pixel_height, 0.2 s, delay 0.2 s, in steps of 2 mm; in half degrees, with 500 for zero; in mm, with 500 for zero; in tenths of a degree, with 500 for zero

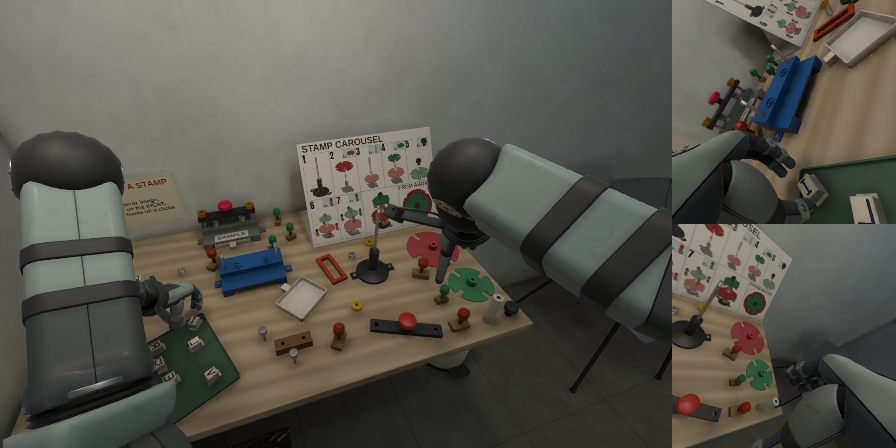R 188 374 371, 0 100 0, 55 0 83, 81, tips 13 -10 103, 18 89 104, 3 90 105, -11 90 102. L -326 606 427, 0 100 -1, -20 -1 -98, 33, tips 13 -16 104, 20 -62 105, 5 -62 105, -9 -34 55. Base. Camera 1474, 0 63 78, 100 0 0

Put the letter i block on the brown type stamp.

R449257550500500500500 L193319422500498500487t500495500i500507500m500507500r500500499 B500500500
